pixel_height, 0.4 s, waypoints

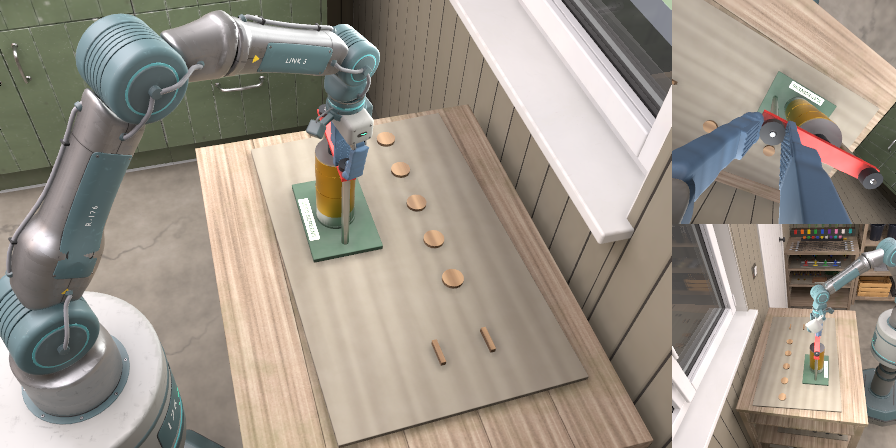R 14 929 936, -3 100 6, -46 -6 89, 27. Base. Camera 1182, 0 77 64, 100 0 0

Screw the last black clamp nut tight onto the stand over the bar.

R348159253501608500487
